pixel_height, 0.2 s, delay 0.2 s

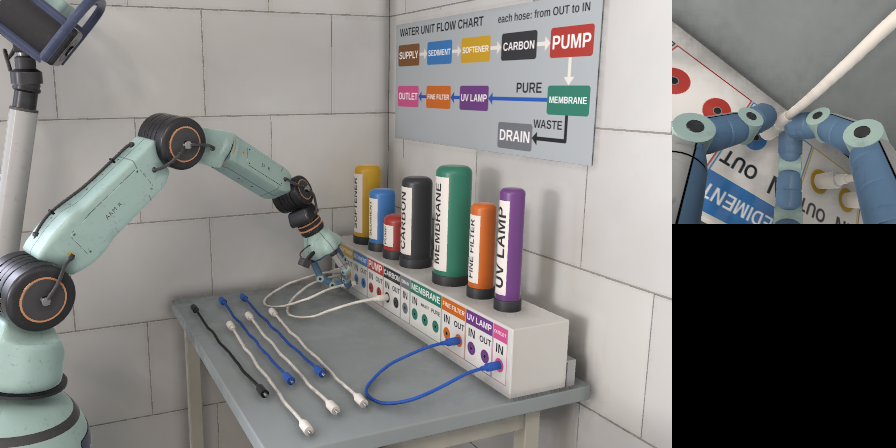R 17 467 1593, 48 87 9, -48 17 86, 6, tips 0 -15 145, 5 7 142, -5 8 144. Base. Camera 523, 0 20 98, 100 0 0

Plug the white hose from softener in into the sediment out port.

R349282054503506501512t500525485i479484482m523481477 B500500500
